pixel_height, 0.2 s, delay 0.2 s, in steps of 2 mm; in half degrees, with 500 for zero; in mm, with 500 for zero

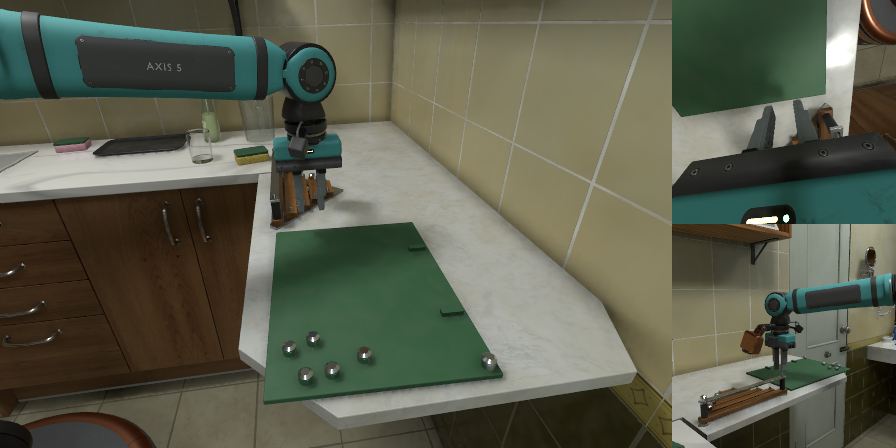R -55 290 598, -1 100 1, -99 0 -16, 26. Camera 1270, -1 49 87, 100 3 0

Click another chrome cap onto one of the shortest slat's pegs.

R310235490500526499500
